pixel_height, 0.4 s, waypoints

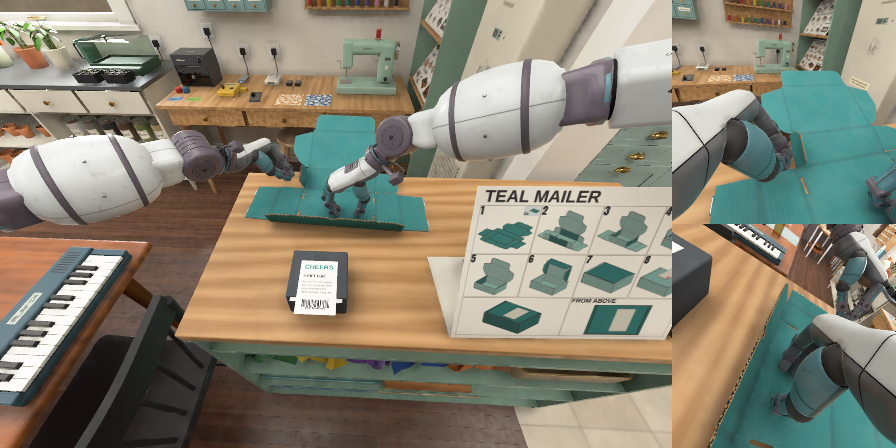R 29 495 485, 4 100 -1, -98 4 18, 37, tips 22 29 153, 30 87 155, 5 87 154. L -144 446 589, 61 79 8, -7 15 -99, 0, tips 19 -54 152, 28 -64 154, 5 -60 153. Base. Head 2 49. Camera 519, 0 75 66, 100 0 0

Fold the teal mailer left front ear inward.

R346216001500500495510t500500500i501521502 L265189066502502488501t506473487i501521490m502506497 B500500500 E501500
